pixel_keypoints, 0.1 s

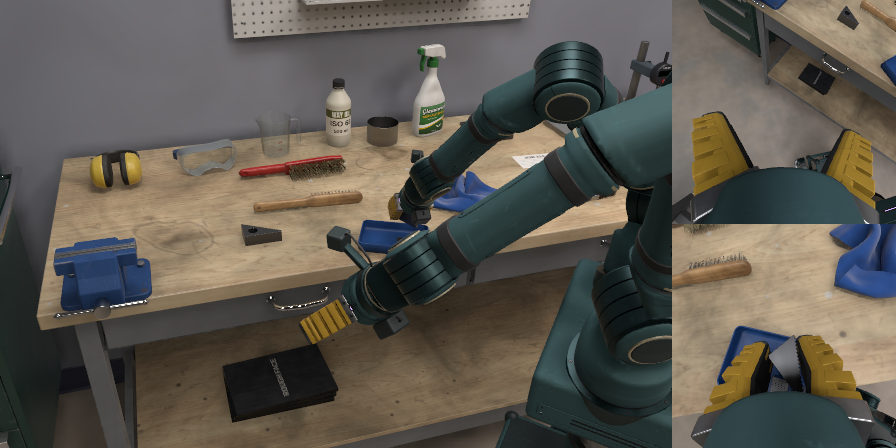R 154 -30 1393, -15 30 94, 98 -11 19, 27. L 7 123 885, -47 37 80, 73 -36 59, 87. Camera 787, 1 -85 -53

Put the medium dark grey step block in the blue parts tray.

R582460507560489507576487505 L549592500
